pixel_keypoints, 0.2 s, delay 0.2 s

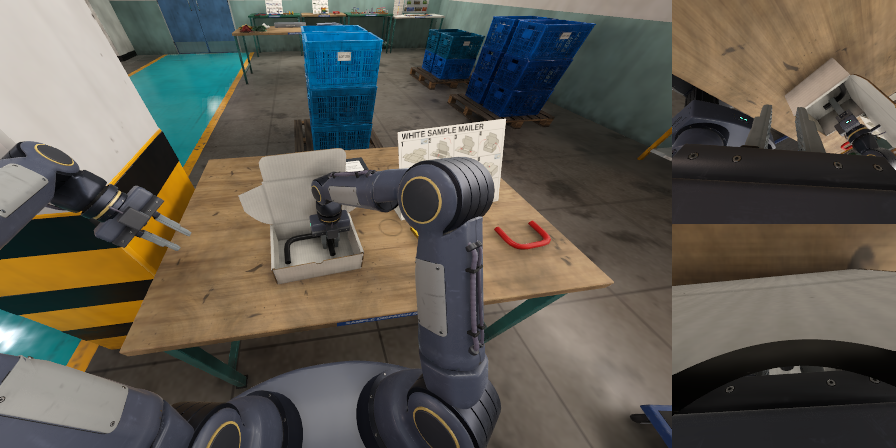R -18 63 724, 0 69 73, 98 -16 15, 27. L -355 33 506, 49 52 70, 46 -84 30, 27. Base. Camera 592, 0 -68 -73

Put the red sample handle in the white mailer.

R494448383488499399500495398 L281476500 B500500500
